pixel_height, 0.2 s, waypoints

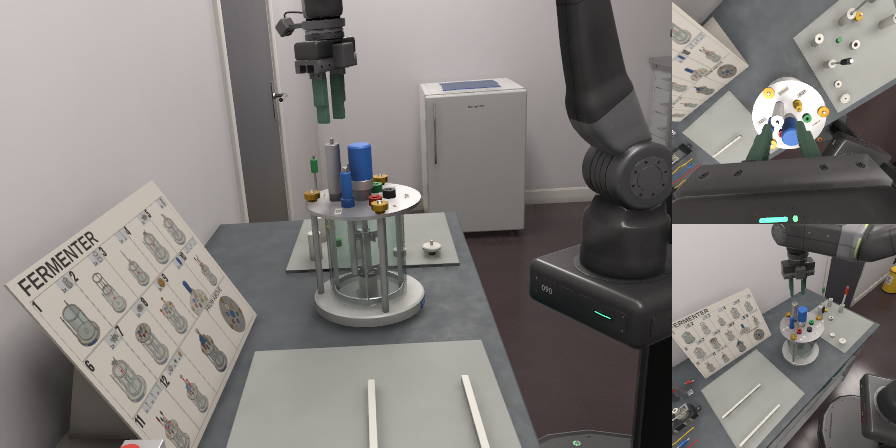R -21 164 1048, 0 100 0, 57 0 82, 34. Base. Camera 512, -3 32 95, 100 8 0

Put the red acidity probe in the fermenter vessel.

R333107352500502500504 B500500500
